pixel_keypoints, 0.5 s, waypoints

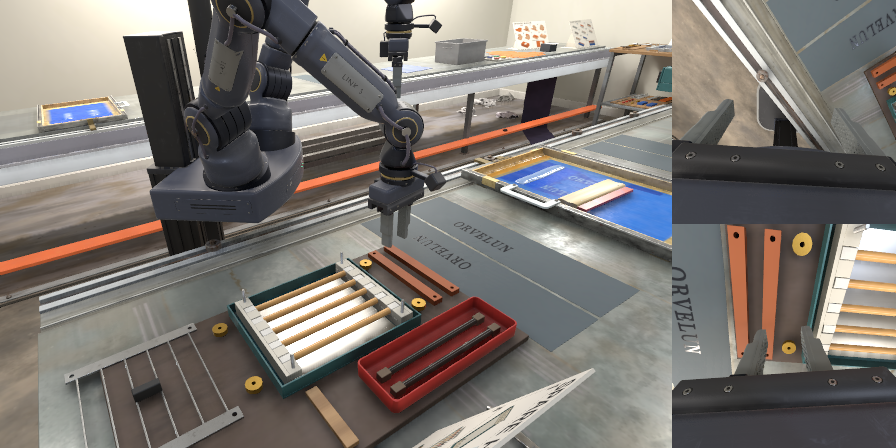R 117 23 827, 2 88 48, -72 35 -60, 37. L 156 -349 1075, 3 88 48, -13 48 -87, 110. Base. Camera 544, -3 -88 -48

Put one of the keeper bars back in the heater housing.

R569443525576518518555531528 L561221500559305500559290500 B500500500
